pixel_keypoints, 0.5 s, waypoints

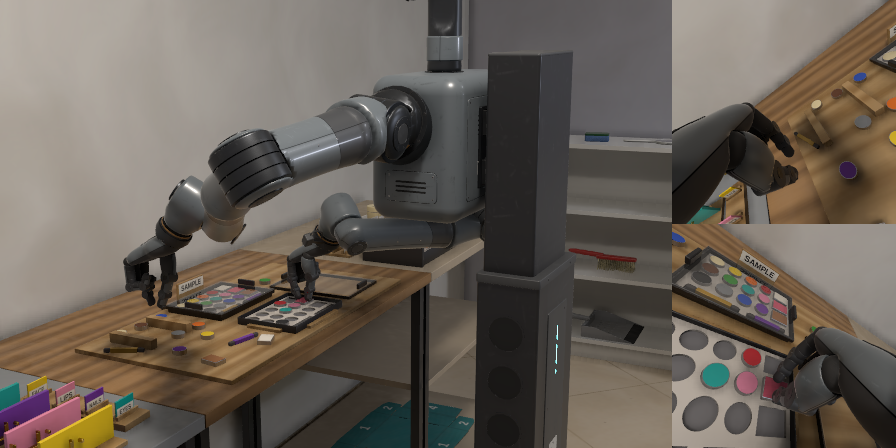R -71 153 1996, 1 97 22, -67 -16 73, 0, tips 15 35 124, 24 58 125, 6 45 63, -14 42 57. L -331 138 1649, 1 98 21, 91 8 -42, 3, tips 17 -32 124, 25 -60 125, 6 -44 75, -13 -40 67. Base. Camera 611, -1 -98 -21

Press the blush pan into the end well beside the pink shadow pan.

R466518500471599498463595501t502494500i500505500m500498511r500498509 L316516500323612501315610499t500500500i500501500m500500500r500500500 B500500500
